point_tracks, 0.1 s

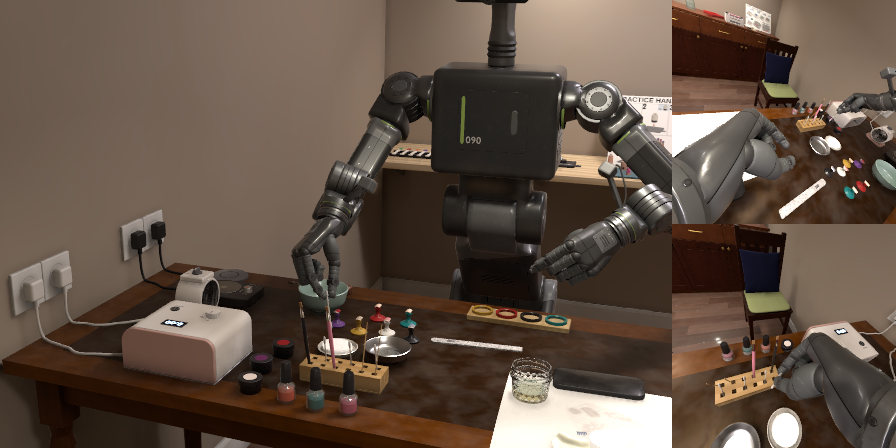R -18 122 1441, 23 97 -10, -86 15 -49, 0, tips 15 38 125, 16 56 125, 7 43 74, -10 40 66, -21 39 59. L 362 74 1427, -73 45 52, 46 -23 86, 5, tips 15 -32 125, 15 -61 126, 6 -43 75, -10 -40 66, -21 -39 60. Base. Camera 662, 0 -96 -28
0: (309.9, 226.5, 1.453)
1: (329.8, 289.8, 1.446)
2: (320.2, 292.0, 1.436)
3: (0.015, 0.038, 0.125)
4: (0.016, 0.056, 0.125)
5: (0.007, 0.043, 0.074)
6: (-0.010, 0.040, 0.066)
7: (-0.021, 0.039, 0.059)
10: (598.3, 234.7, 1.365)
11: (539.7, 262.6, 1.437)
12: (536.3, 266.4, 1.416)
13: (0.015, -0.032, 0.125)
14: (0.015, -0.061, 0.126)
15: (0.006, -0.043, 0.075)
16: (-0.010, -0.040, 0.066)
17: (-0.021, -0.039, 0.060)
base: (0.000, 0.000, 0.000)

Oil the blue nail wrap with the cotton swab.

0: (317.3, 223.7, 1.456)
1: (344.5, 284.2, 1.447)
2: (335.9, 287.0, 1.435)
3: (0.016, 0.040, 0.124)
4: (0.016, 0.054, 0.125)
6: (-0.010, 0.040, 0.065)
10: (601.0, 240.2, 1.365)
11: (539.3, 264.0, 1.435)
12: (536.2, 267.9, 1.413)
15: (0.006, -0.044, 0.074)
